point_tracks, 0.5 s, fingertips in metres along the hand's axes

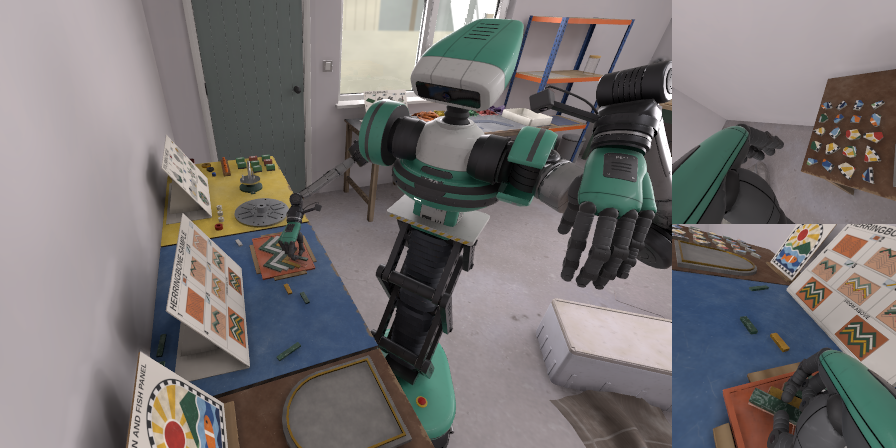R -142 131 1282, 21 93 30, -41 36 -84, 4, tips 18 33 107, 18 58 109, 7 45 63, -11 43 55, -22 42 51. L 322 34 468, -3 84 55, 42 -49 77, 96, tips 15 12 123, 21 -106 124, 4 -106 125, -13 -107 122, -28 -104 102. Base. Camera 837, 3 -84 -55
0: (289.5, 228.2, 1.245)
1: (299.0, 256.1, 1.292)
2: (295.8, 258.9, 1.272)
3 thumb: (0.018, 0.033, 0.107)
4 index: (0.018, 0.058, 0.109)
5 middle: (0.007, 0.045, 0.063)
6 ring: (-0.011, 0.043, 0.055)
7 little: (-0.022, 0.042, 0.051)
10: (609.5, 167.0, 0.402)
11: (563.9, 226.6, 0.512)
12: (573.3, 272.5, 0.423)
13 thumb: (0.015, 0.012, 0.123)
14 index: (0.021, -0.106, 0.124)
15 middle: (0.004, -0.106, 0.125)
16 ring: (-0.013, -0.107, 0.122)
17 little: (-0.028, -0.104, 0.102)
base: (0.000, 0.000, 0.000)

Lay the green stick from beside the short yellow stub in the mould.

0: (289.0, 232.3, 1.244)
1: (298.3, 260.5, 1.287)
2: (295.6, 262.9, 1.270)
3 thumb: (0.018, 0.038, 0.104)
4 index: (0.019, 0.051, 0.105)
6 ring: (-0.011, 0.044, 0.055)
10: (609.7, 167.0, 0.402)
11: (564.0, 226.6, 0.512)
12: (573.5, 272.5, 0.423)
